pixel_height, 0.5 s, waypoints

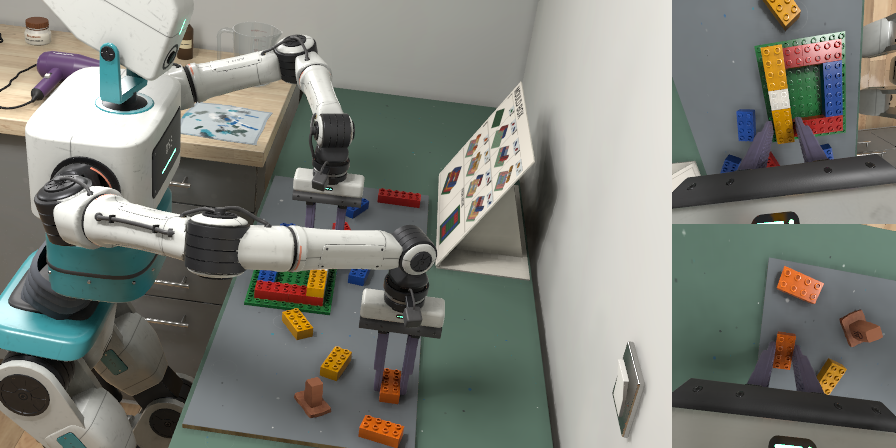R 179 997 1220, -1 100 0, -100 -1 10, 30. L 59 970 1571, 0 100 -1, -100 0 8, 41. Base. Camera 1024, 4 50 87, 100 -9 0

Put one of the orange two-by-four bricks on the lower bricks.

R372343072500532500490 L324217088500471500507 B500500500
